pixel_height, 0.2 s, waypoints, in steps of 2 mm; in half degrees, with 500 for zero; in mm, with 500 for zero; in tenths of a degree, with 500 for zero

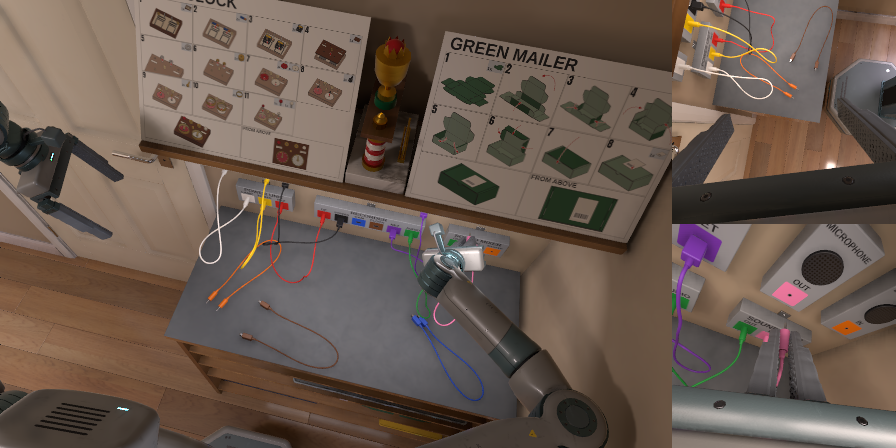R 374 1010 576, 49 58 65, 85 -50 -19, 12. L -418 796 525, 43 90 3, 8 0 -100, 128. Base. Camera 1285, 4 85 52, 100 -4 0

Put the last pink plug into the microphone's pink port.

R468232138501500500488 L108203245500500500501 B500500500
